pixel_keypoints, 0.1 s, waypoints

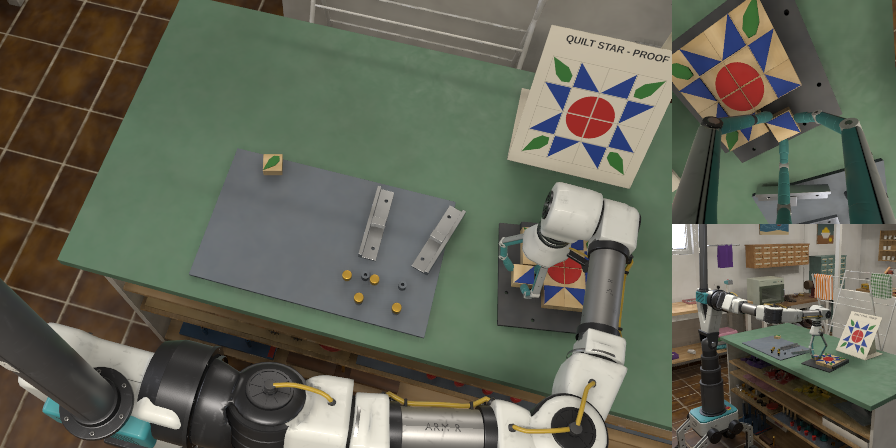R 365 99 1371, 0 41 91, -91 38 -18, 39, tips 0 -27 199, 20 12 198, -24 14 199. Base. Camera 1333, 0 -41 -91

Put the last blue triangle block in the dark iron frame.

R700544507694571506675585508t500501499i499500500m501499500 B500500500
